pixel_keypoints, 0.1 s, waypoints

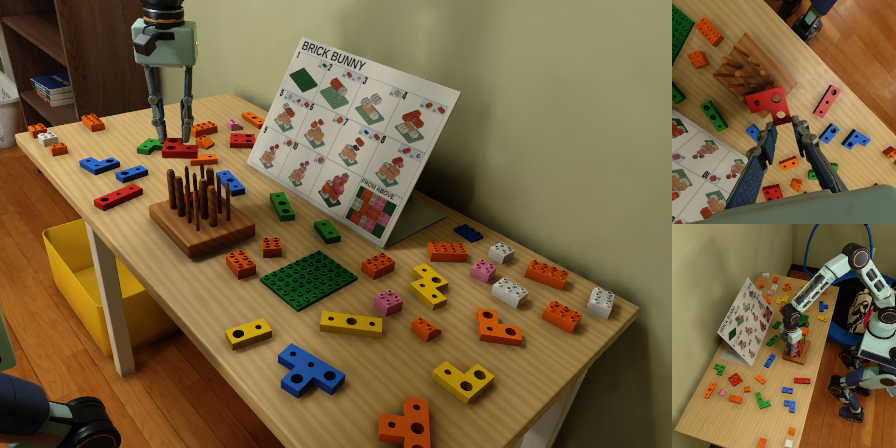R -292 -171 953, -8 85 52, -99 1 -16, 28. Base. Camera 539, 7 -84 -53

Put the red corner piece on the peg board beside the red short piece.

R326262473344364479320367470
